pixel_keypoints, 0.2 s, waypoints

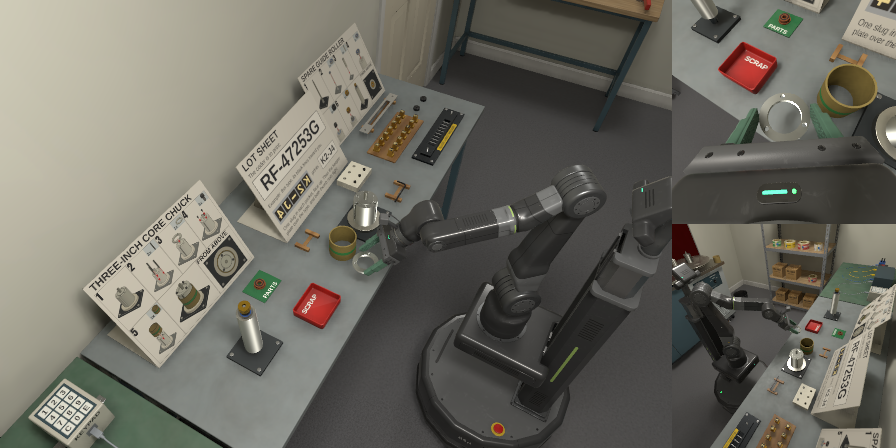R 87 102 1480, -70 53 49, -12 -76 64, 74. Base. Camera 1293, 0 -65 -76

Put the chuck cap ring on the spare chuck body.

R561519500532570502527534498 B499453500
